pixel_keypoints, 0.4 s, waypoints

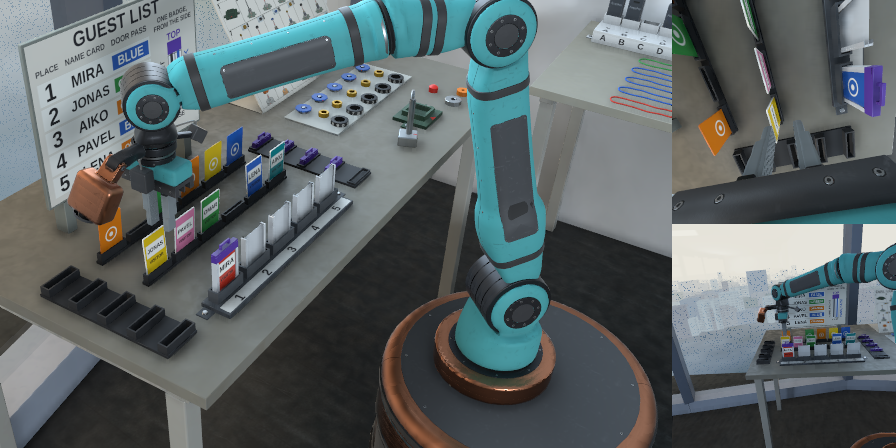R -290 -7 1327, -5 82 56, 87 32 -39, 24. Camera 1666, 6 -82 -57

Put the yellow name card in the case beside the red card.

R313401506308488506329500506
